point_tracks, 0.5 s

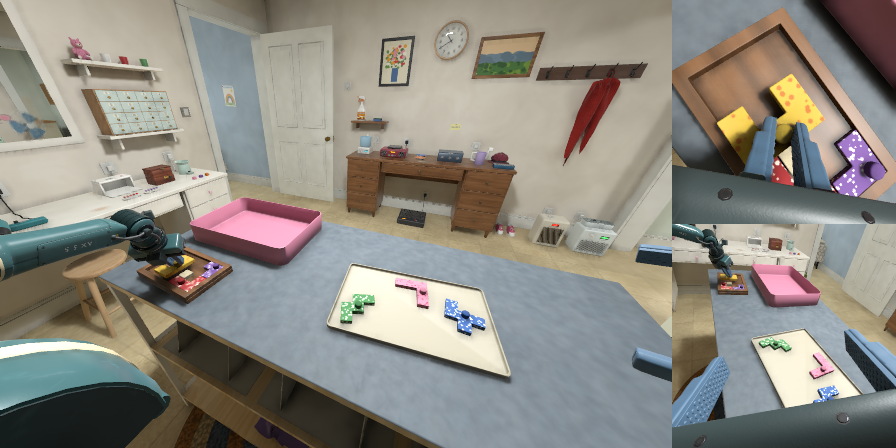R 294 73 205, -65 -10 75, 61 -67 43, 110. L -484 111 675, -14 52 84, 96 -13 24, 16. Base. Camera 487, 0 -88 -48
0: (1061.6, 388.7, 0.115)
1: (657.5, 370.0, 0.177)
2: (655.4, 251.2, 0.233)
10: (153.0, 242.3, 0.574)
11: (181.4, 258.9, 0.680)
12: (167.7, 261.0, 0.671)
base: (0.000, 0.000, 0.000)

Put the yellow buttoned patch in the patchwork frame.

0: (1060.8, 388.4, 0.115)
1: (657.2, 369.9, 0.177)
2: (655.2, 251.2, 0.233)
10: (155.6, 248.7, 0.581)
11: (181.5, 264.4, 0.685)
12: (171.7, 266.0, 0.679)
